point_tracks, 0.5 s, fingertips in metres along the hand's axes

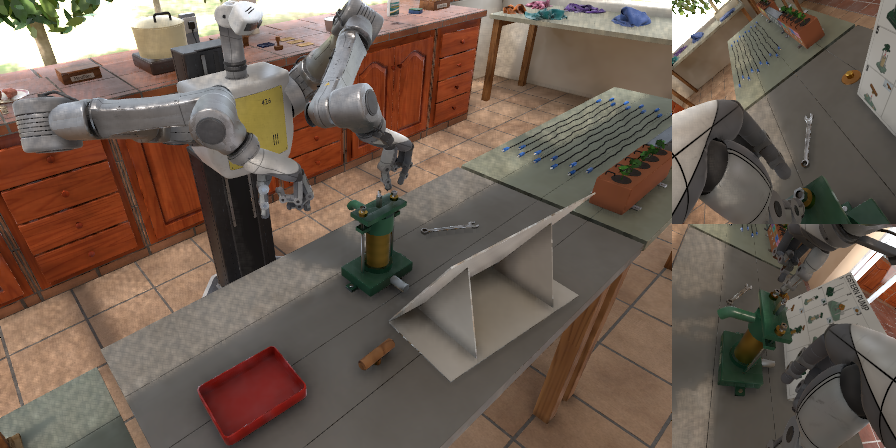R -105 -34 935, 3 82 57, 98 -12 13, 53, tips 11 9 137, 19 96 138, 4 61 118, -11 43 71. L 135 -97 1041, 3 82 57, -76 39 -52, 11, tips 15 -31 134, 17 -71 136, 7 -47 80, -11 -44 71. Base. Camera 765, -3 -82 -57
0: (278.5, 153.8, 0.866)
1: (266.3, 208.5, 0.930)
2: (301.8, 204.2, 0.940)
3 thumb: (0.011, 0.009, 0.137)
4 index: (0.019, 0.096, 0.138)
5 middle: (0.004, 0.061, 0.118)
6 ring: (-0.011, 0.043, 0.071)
10: (396.5, 132.1, 0.973)
11: (389.0, 183.1, 1.033)
12: (398.4, 178.5, 1.049)
13 thumb: (0.015, -0.031, 0.134)
14 index: (0.017, -0.071, 0.136)
15 middle: (0.007, -0.047, 0.080)
16 ring: (-0.011, -0.044, 0.071)
base: (0.000, 0.000, 0.000)

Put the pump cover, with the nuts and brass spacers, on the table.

0: (278.4, 153.7, 0.866)
1: (254.0, 209.9, 0.927)
2: (313.6, 202.7, 0.943)
3 thumb: (0.009, -0.010, 0.133)
4 index: (0.026, 0.113, 0.135)
5 middle: (0.007, 0.113, 0.136)
6 ring: (-0.011, 0.044, 0.071)
10: (396.5, 132.2, 0.973)
11: (389.0, 183.1, 1.033)
12: (398.4, 178.6, 1.049)
14 index: (0.016, -0.070, 0.136)
16 ring: (-0.011, -0.044, 0.072)
